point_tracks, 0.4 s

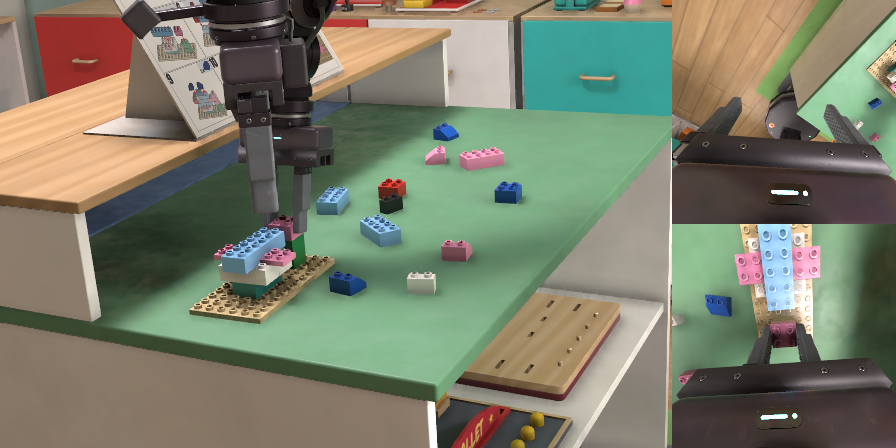R -63 -3 1401, -1 99 15, -89 -8 44, 31. L -62 -41 956, 8 94 34, -8 -33 94, 110. Base. Camera 519, -8 -94 -33
0: (285.1, 124.9, 1.383)
1: (302.3, 222.6, 1.390)
2: (266.9, 219.4, 1.412)
10: (248.0, 35.3, 0.916)
11: (261.2, 154.5, 1.017)
12: (263.4, 198.8, 0.895)
base: (0.000, 0.000, 0.000)

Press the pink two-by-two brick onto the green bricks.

0: (285.6, 124.9, 1.383)
1: (308.0, 223.0, 1.387)
2: (262.2, 218.9, 1.416)
10: (246.9, 35.4, 0.916)
11: (260.3, 154.6, 1.017)
12: (262.3, 198.8, 0.895)
